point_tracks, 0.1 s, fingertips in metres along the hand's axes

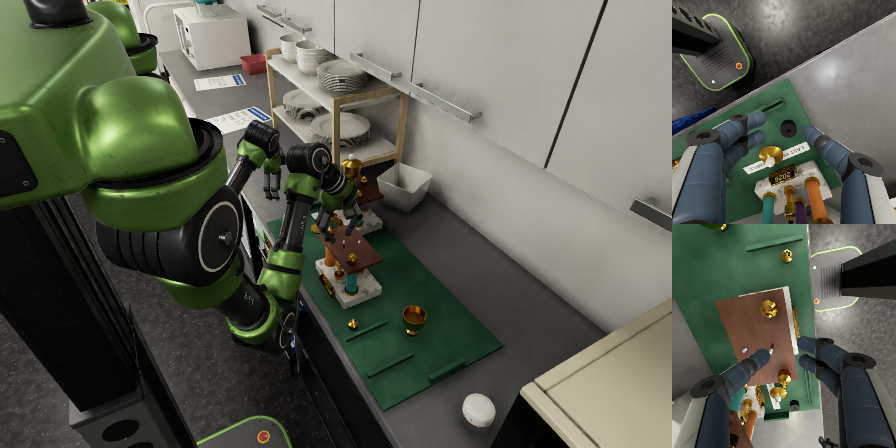R 8 23 1006, 0 78 63, -92 24 -30, 30, tips 0 -24 146, 12 23 146, -12 23 147. L -193 -105 1286, 0 79 62, 10 -61 78, 39, tips 0 28 145, 12 -28 147, -12 -28 146. Base. Camera 1856, -1 -78 -62
0: (338.6, 192.6, 0.931)
1: (347.3, 229.6, 1.014)
2: (329.1, 234.6, 0.999)
3 thumb: (0.000, -0.024, 0.146)
4 index: (0.012, 0.023, 0.146)
5 middle: (-0.012, 0.023, 0.147)
10: (270.8, 157.0, 1.212)
11: (276.5, 185.3, 1.309)
12: (272.6, 195.4, 1.263)
13 thumb: (0.000, 0.028, 0.145)
14 index: (0.012, -0.028, 0.147)
15 middle: (-0.012, -0.028, 0.146)
base: (0.000, 0.000, 0.000)

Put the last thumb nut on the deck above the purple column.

0: (346.8, 216.4, 0.891)
1: (355.6, 253.4, 0.973)
2: (336.3, 258.6, 0.959)
3 thumb: (0.000, -0.024, 0.145)
4 index: (0.012, 0.024, 0.146)
5 middle: (-0.012, 0.024, 0.147)
10: (270.8, 157.0, 1.212)
11: (276.6, 185.3, 1.309)
12: (272.6, 195.4, 1.263)
14 index: (0.012, -0.028, 0.146)
15 middle: (-0.012, -0.027, 0.146)
